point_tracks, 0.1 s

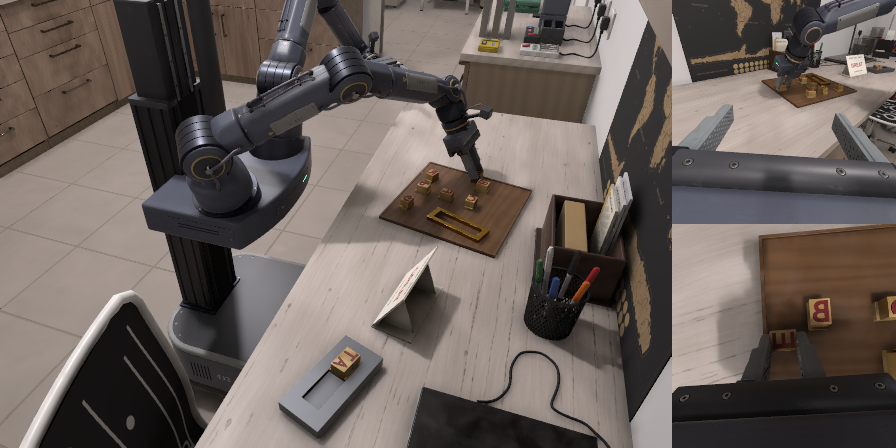R 362 -136 1289, 44 84 31, -52 52 -68, 27. L 177 -438 1518, 44 59 -67, -90 31 -32, 110. Base. Camera 1450, -1 -80 -60
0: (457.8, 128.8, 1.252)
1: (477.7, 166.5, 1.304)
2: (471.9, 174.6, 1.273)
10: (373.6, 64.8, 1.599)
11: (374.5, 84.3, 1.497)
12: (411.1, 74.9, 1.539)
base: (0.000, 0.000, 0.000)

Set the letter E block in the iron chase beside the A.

0: (458.2, 127.2, 1.249)
1: (476.5, 167.4, 1.292)
2: (474.0, 170.8, 1.279)
10: (373.5, 64.8, 1.599)
11: (374.5, 84.3, 1.497)
12: (411.1, 74.9, 1.539)
